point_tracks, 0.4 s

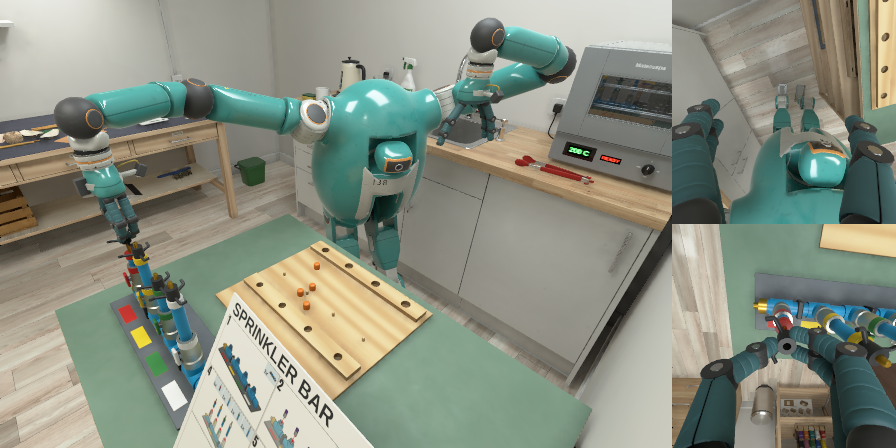R -445 17 751, 3 87 50, 78 29 -56, 10, tips 0 -14 144, 12 14 146, -12 14 146. L 337 -227 937, -2 84 54, -93 18 -31, 126, tips 0 75 145, 12 -74 147, -12 -74 147. Base. Camera 635, 2 -84 -53
0: (101.4, 177.6, 0.691)
1: (118.6, 228.8, 0.759)
2: (125.0, 233.3, 0.742)
3: (0.000, -0.014, 0.144)
4: (0.012, 0.014, 0.146)
5: (-0.012, 0.014, 0.146)
10: (474.8, 87.8, 0.873)
11: (440.7, 138.8, 0.915)
12: (486.9, 133.1, 0.960)
13: (0.000, 0.075, 0.145)
14: (0.012, -0.074, 0.147)
15: (-0.012, -0.074, 0.147)
base: (0.000, 0.000, 0.000)

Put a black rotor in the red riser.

0: (103.8, 184.1, 0.698)
1: (121.7, 235.0, 0.764)
2: (125.9, 238.0, 0.753)
3: (0.000, -0.007, 0.142)
4: (0.012, 0.009, 0.144)
5: (-0.012, 0.010, 0.144)
